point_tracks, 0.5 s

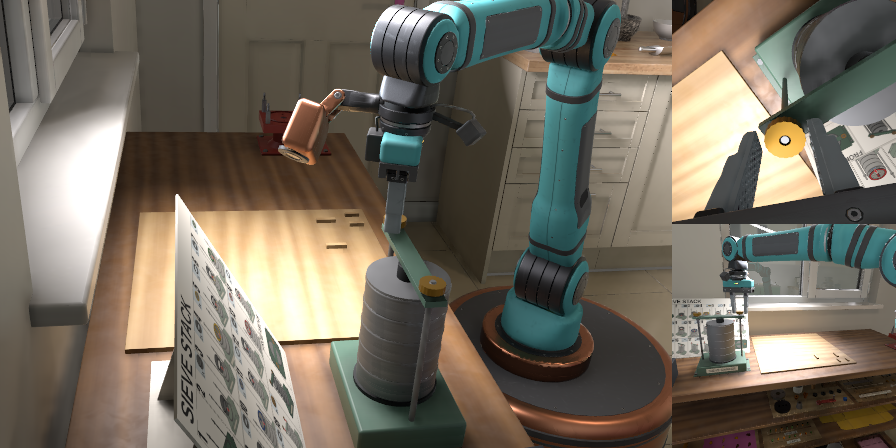R 77 -11 938, -7 89 44, -16 43 -89, 38. Camera 647, 7 -89 -44
0: (403.5, 128.0, 0.885)
1: (395.1, 205.9, 0.963)
2: (391.4, 224.2, 0.912)

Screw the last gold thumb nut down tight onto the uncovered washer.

0: (403.3, 127.5, 0.884)
1: (373.2, 208.7, 0.948)
2: (413.5, 220.0, 0.926)
